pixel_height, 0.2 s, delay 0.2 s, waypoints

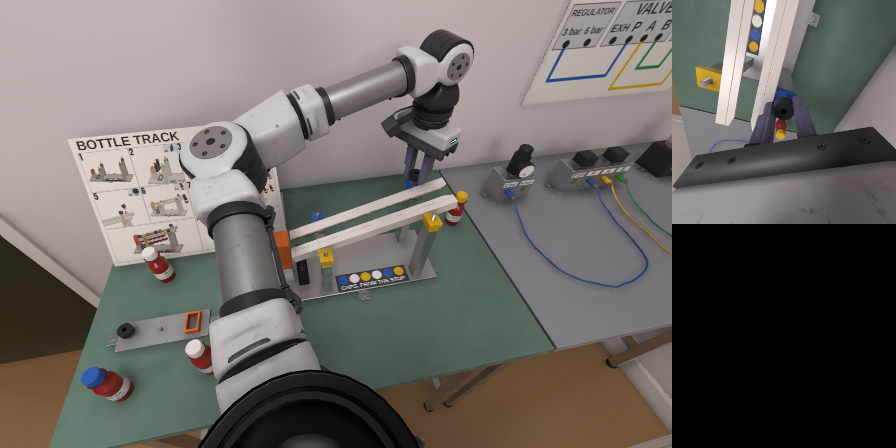R 166 403 491, 0 100 -1, -65 1 76, 25. Base. Camera 625, 0 75 66, 100 0 0

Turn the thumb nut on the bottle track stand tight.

R415173223501502499511 B500500500
